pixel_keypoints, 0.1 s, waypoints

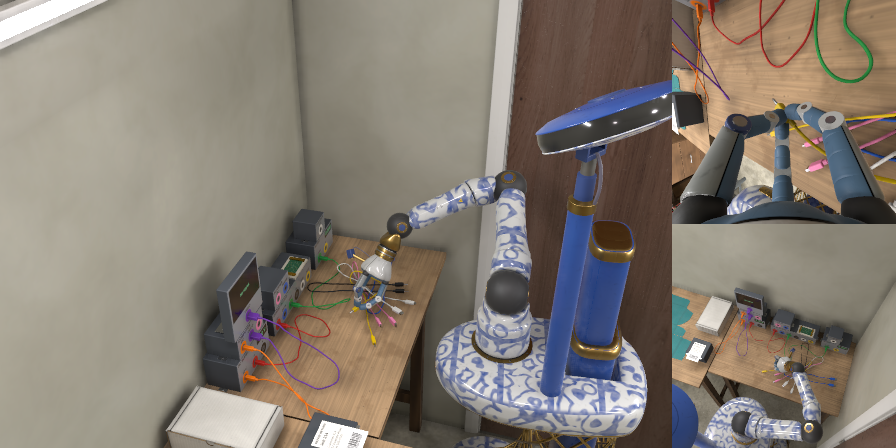R 67 228 2000, -45 89 9, 63 25 74, 2, tips 0 -4 144, 11 3 146, -10 3 146. Base. Camera 2189, -4 -84 -54

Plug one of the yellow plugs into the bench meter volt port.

R541537497517589499524592501t500504498i476493485m524494485 B500500500
